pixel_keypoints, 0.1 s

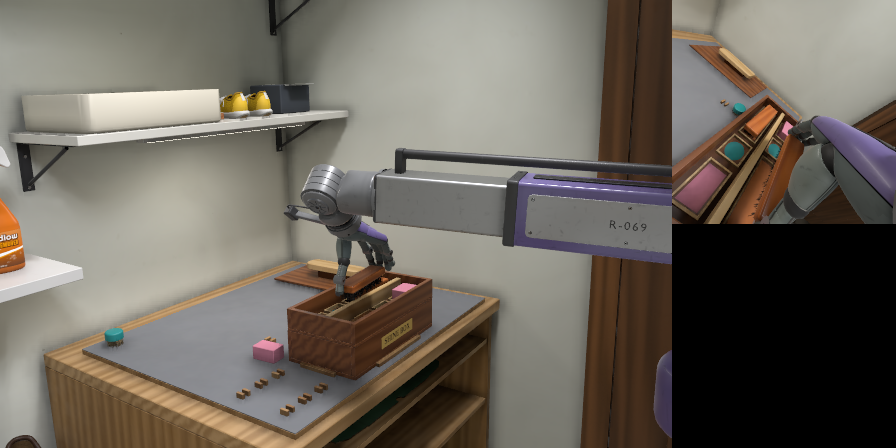R 43 103 1183, 7 96 28, 55 -27 79, 93, tips 15 -19 118, 21 113 114, 4 112 119, -13 114 114, -28 101 99. Base. Camera 535, -3 -97 -22

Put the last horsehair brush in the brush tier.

R517500500504606500536576499t498507502i500490504m500495501r500500500l500500500 B500500500
